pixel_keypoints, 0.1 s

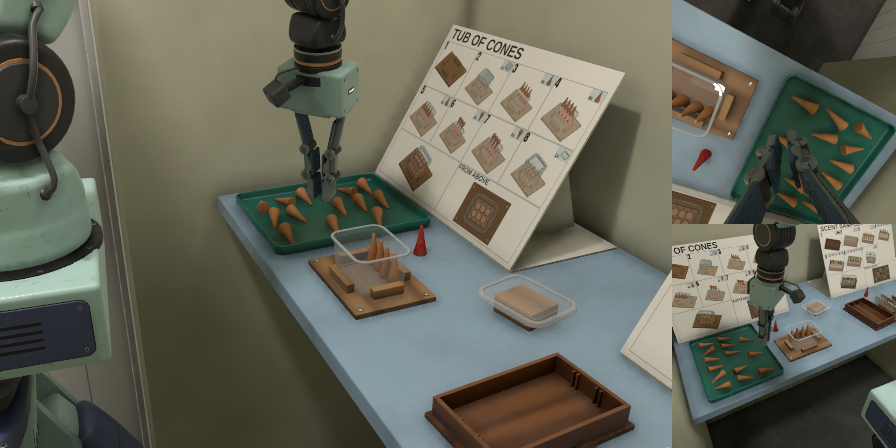R -21 -57 1037, 1 85 53, -91 -21 37, 10. Camera 476, 0 -91 -42

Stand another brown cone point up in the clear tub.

R477324520487438523467435515
